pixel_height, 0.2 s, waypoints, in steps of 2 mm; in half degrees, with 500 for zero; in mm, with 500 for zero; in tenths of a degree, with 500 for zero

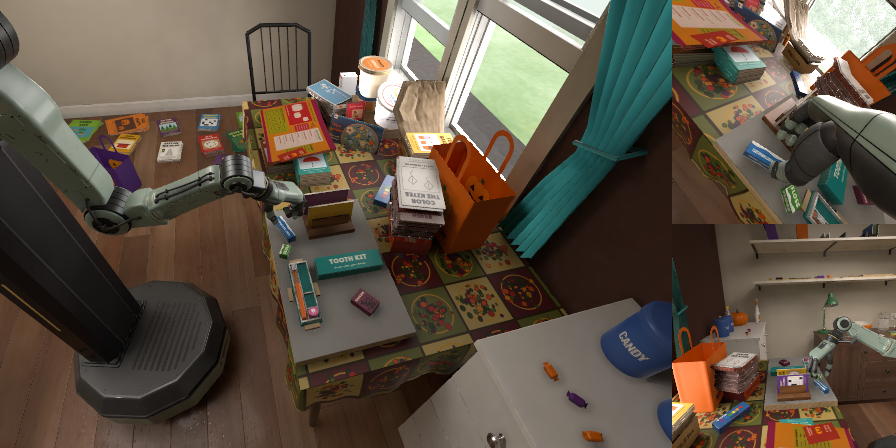R -94 766 689, 0 100 0, 83 0 56, 40, tips 20 27 149, 30 86 150, 8 86 150, -13 49 79. Base. Camera 1655, 6 75 66, 100 -8 0

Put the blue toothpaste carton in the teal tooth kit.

R283217439500500500501t500500500r500500500 B500500500
